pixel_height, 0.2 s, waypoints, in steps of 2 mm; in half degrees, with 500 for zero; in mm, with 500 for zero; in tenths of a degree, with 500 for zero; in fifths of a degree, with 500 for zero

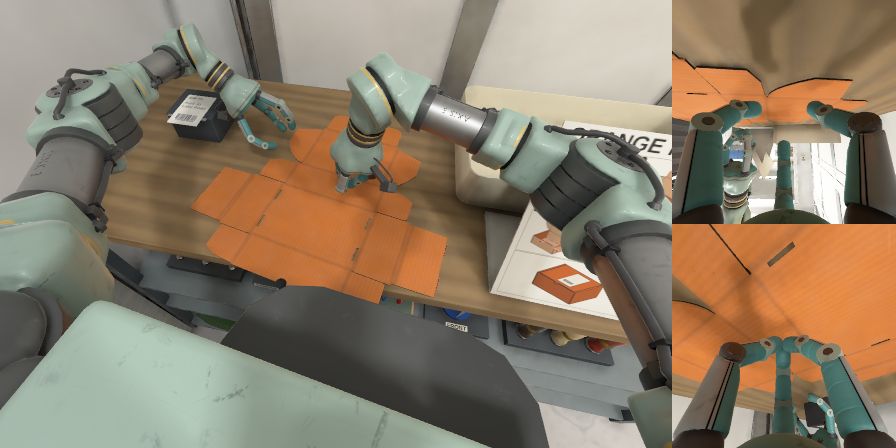R 21 466 422, -17 97 17, -98 -15 -8, 1, tips 0 -10 145, 7 3 145, -7 3 145. L -130 461 581, 69 70 -19, -10 35 93, 59, tips 0 38 147, 32 -18 146, -32 -19 146. Base. Head 19 55. Camera 1363, 0 83 56, 100 0 0

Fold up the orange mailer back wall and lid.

R345174447503499496499t500499502i503503502m497503502 L281128451493486498501t500500500i501499500m499500499 B500500500
